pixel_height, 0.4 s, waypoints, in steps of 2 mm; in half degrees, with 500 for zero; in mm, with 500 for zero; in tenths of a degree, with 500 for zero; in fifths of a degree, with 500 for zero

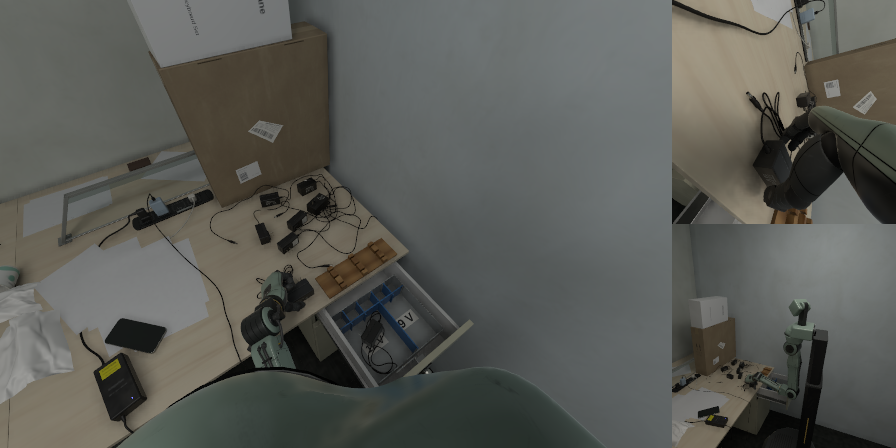R -136 831 400, 51 79 35, -57 0 82, 72, tips 19 10 148, 30 102 150, 8 102 150, -14 49 80. Base. Head -39 50. Camera 1040, 0 77 64, 100 0 0

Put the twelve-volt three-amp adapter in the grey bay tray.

R293293101500500500492t500506500i500495500m500495500r500500500 B500500500
